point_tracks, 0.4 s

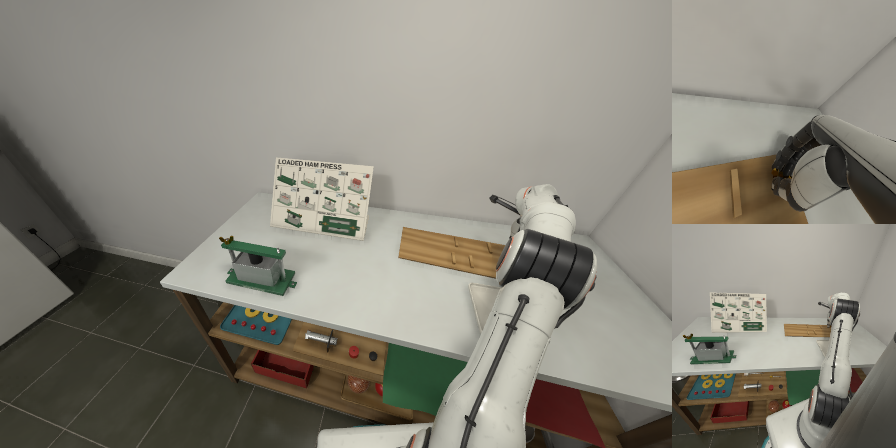R 674 92 883, 0 80 59, 87 -29 40, 6, tips 22 51 176, 34 77 178, 9 80 177, -14 57 88, -30 57 79. Base. Camera 625, 0 -81 -59
0: (529.2, 221.8, 0.812)
1: (511.4, 248.6, 0.878)
2: (515.3, 246.3, 0.889)
3: (0.022, 0.051, 0.176)
4: (0.034, 0.077, 0.178)
5: (0.009, 0.080, 0.177)
6: (-0.014, 0.057, 0.088)
7: (-0.030, 0.057, 0.079)
base: (0.000, 0.000, 0.000)

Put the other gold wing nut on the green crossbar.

0: (527.8, 212.5, 0.784)
1: (510.1, 240.7, 0.851)
2: (513.0, 238.9, 0.860)
3: (0.022, 0.057, 0.174)
4: (0.033, 0.073, 0.176)
5: (0.008, 0.076, 0.176)
6: (-0.014, 0.059, 0.081)
7: (-0.030, 0.059, 0.074)
